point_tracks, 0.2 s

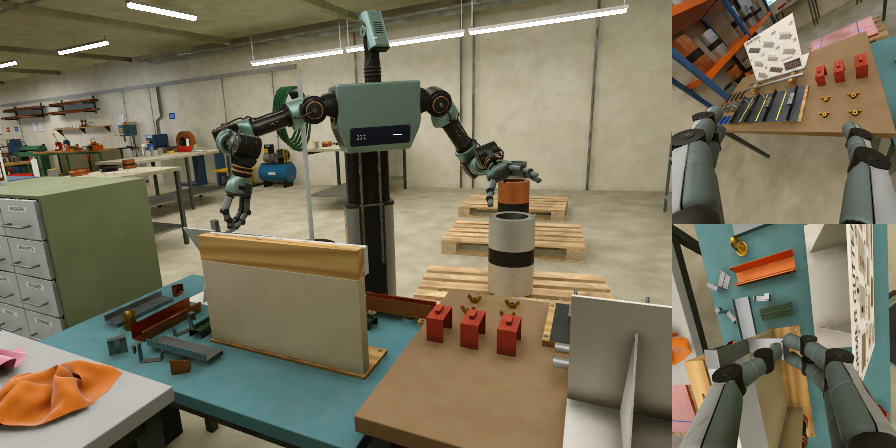R -312 -3 1362, -22 96 19, 58 -2 82, 0, tips 0 -9 146, 12 7 147, -12 9 147. L 531 -102 1356, 5 59 -81, -80 51 32, 126, tips 0 75 145, 12 -74 147, -12 -74 147. Base. Camera 614, -6 -97 -23
0: (238.9, 183.5, 1.340)
1: (229.1, 222.2, 1.354)
2: (234.2, 222.1, 1.370)
3: (0.000, -0.009, 0.146)
4: (0.012, 0.007, 0.147)
5: (-0.012, 0.009, 0.147)
10: (497.9, 169.2, 1.453)
11: (489.5, 201.6, 1.380)
12: (534.4, 175.8, 1.333)
13: (0.000, 0.075, 0.145)
14: (0.012, -0.074, 0.147)
15: (-0.012, -0.074, 0.147)
base: (0.000, 0.000, 0.000)

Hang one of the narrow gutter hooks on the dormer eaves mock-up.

0: (242.5, 180.5, 1.324)
1: (232.5, 220.0, 1.332)
2: (237.3, 220.1, 1.349)
3: (0.000, -0.002, 0.143)
4: (0.012, 0.003, 0.144)
5: (-0.012, 0.003, 0.145)
10: (498.0, 169.2, 1.453)
11: (489.5, 201.6, 1.380)
12: (534.5, 175.8, 1.333)
